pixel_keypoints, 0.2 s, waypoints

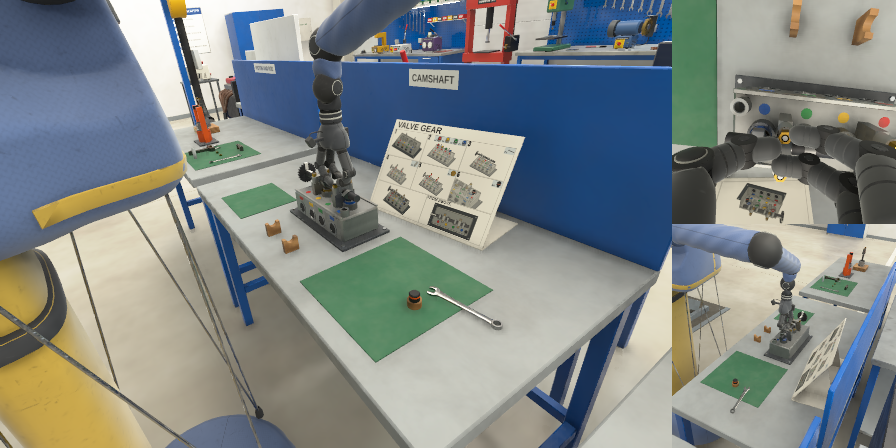R 5 -115 1032, 10 87 48, -57 -34 75, 0, tips 0 -14 159, 15 15 162, -15 -1 154. Camera 539, -10 -88 -47

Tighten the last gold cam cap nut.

R496379501502441500499438501t500520485i500478488m500495497
